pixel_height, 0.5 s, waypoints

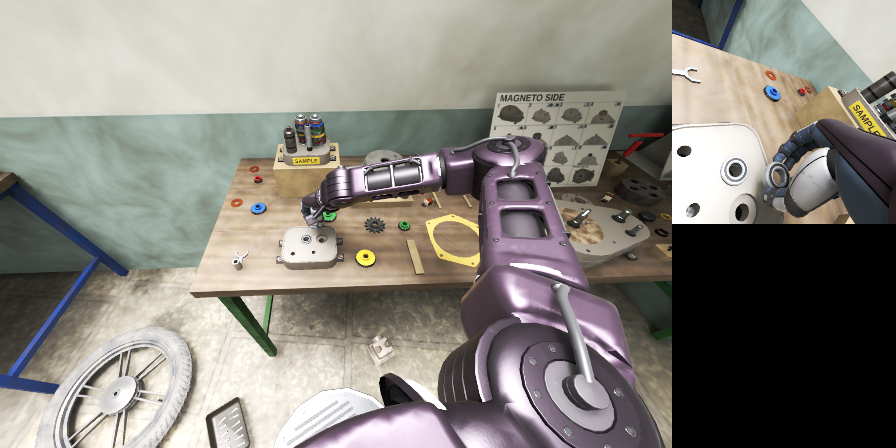R -59 478 426, 0 100 1, -63 0 78, 25, tips 12 20 104, 20 57 105, 6 58 105, -8 33 50, -18 33 45. Base. Head -29 49. Camera 555, 0 75 66, 100 0 0

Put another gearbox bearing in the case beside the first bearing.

R320232064499514500485t502515496i499493498m500494498r500501498l500502498 B500500500
